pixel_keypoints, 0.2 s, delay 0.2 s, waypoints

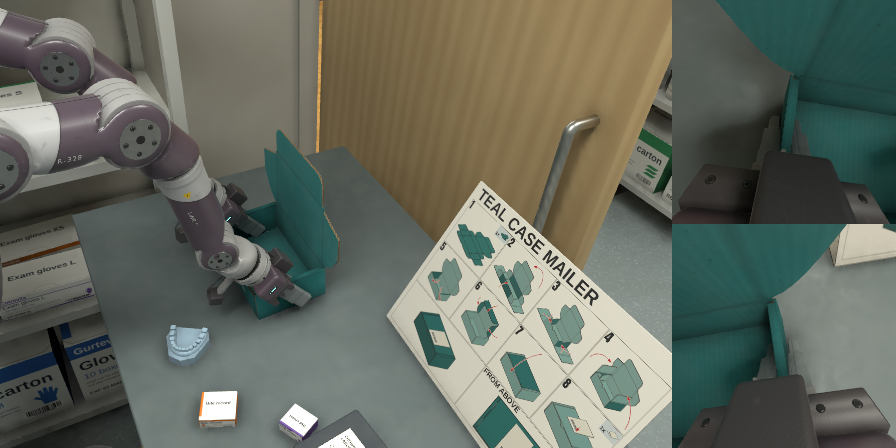R -68 128 1116, 54 43 73, 47 56 -68, 14. L -167 5 1255, 53 40 75, 47 61 -64, 14. Base. Camera 846, 4 -76 -64

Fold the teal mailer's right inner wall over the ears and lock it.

R413569496451594499461619489 L374469497418516494410495501 B500500500
